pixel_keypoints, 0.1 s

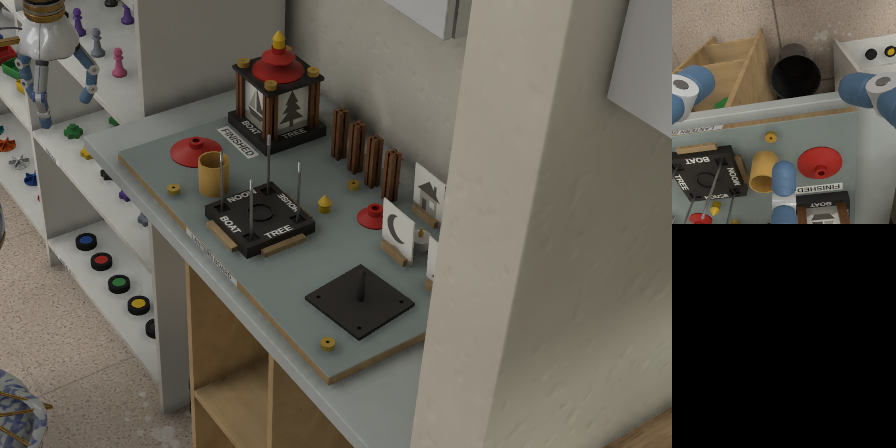R -435 -191 1736, -5 79 62, 7 -61 79, 80, tips 0 -54 147, 39 23 147, -39 23 147. Base. Camera 1173, 5 -78 -62

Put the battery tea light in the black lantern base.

R212212500214336504227295496t500509500i489494500m511494500
